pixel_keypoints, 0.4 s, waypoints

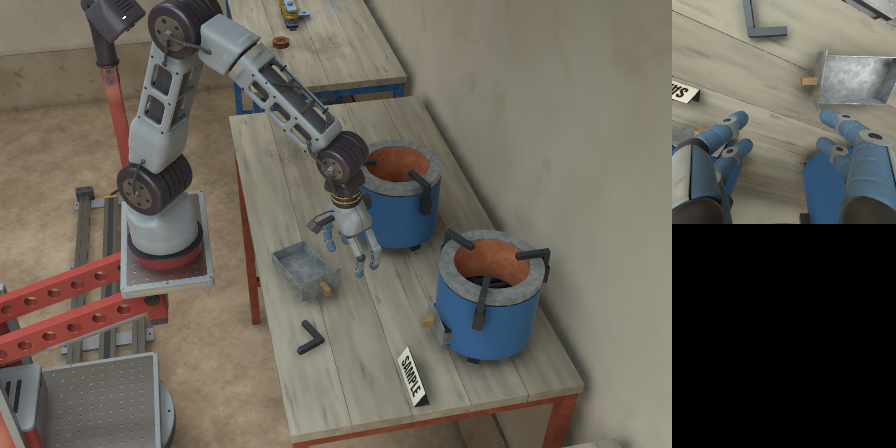R 34 64 1617, 9 74 66, -57 -51 64, 79, tips 18 -47 146, 18 48 147, -18 47 146, -18 -47 147. Base. Camera 1205, -1 -78 -63

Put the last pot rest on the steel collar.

R482567500496651499469613496t500500500i500500500m500500500r500500500 B500500500
